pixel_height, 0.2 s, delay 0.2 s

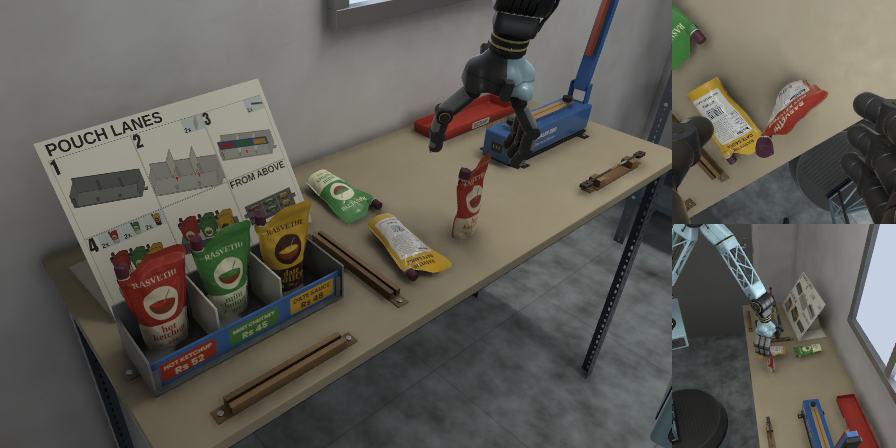R 255 448 913, -9 99 11, 100 10 0, 118, tips 0 -74 176, 30 66 178, 0 67 178, -30 66 178. Base. Camera 642, 0 56 83, 100 0 0

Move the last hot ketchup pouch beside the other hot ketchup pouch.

R477144194506438493473t500513500i500481500m500483500r500483500 B500500500
